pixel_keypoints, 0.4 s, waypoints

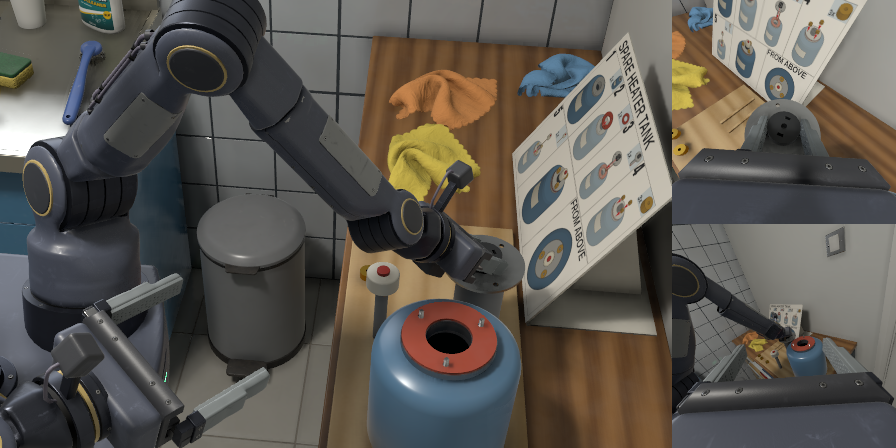R -109 95 798, 70 -35 63, 67 64 -39, 110. L 200 41 1247, 64 20 75, 55 56 -62, 45. Base. Camera 1773, 2 -75 -66

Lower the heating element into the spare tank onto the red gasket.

R255760500329589500421742500 L599503490662548493636512488 B500500500
